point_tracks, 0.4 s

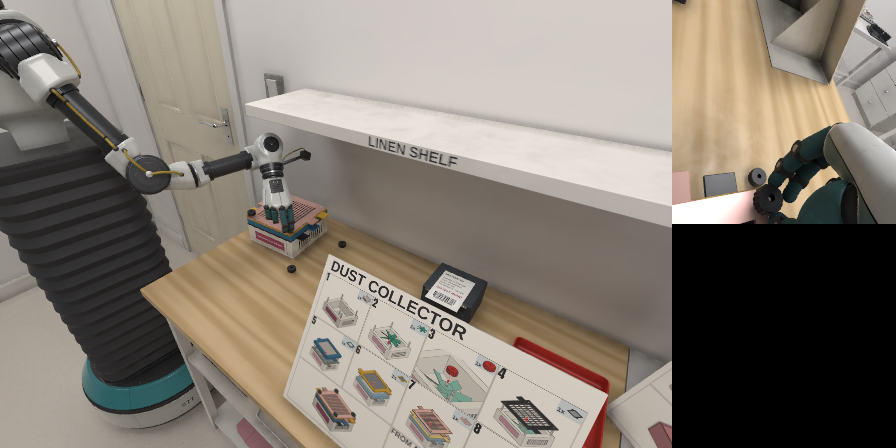R -142 4 959, 1 84 54, 29 52 -81, 15, tips 11 34 123, 24 66 126, 6 62 125, -10 41 60, -21 40 54. Base. Camera 647, -1 -83 -55
0: (281.1, 186.8, 0.894)
1: (284.4, 221.4, 0.973)
2: (286.4, 227.6, 0.945)
3: (0.011, 0.034, 0.123)
4: (0.024, 0.066, 0.126)
5: (0.006, 0.062, 0.125)
6: (-0.010, 0.041, 0.060)
7: (-0.021, 0.040, 0.054)
base: (0.000, 0.000, 0.000)

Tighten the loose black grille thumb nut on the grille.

0: (281.8, 186.7, 0.895)
1: (284.6, 220.1, 0.979)
2: (287.4, 228.5, 0.942)
3: (0.016, 0.026, 0.125)
4: (0.023, 0.067, 0.125)
5: (0.006, 0.068, 0.126)
6: (-0.010, 0.041, 0.064)
7: (-0.021, 0.040, 0.058)
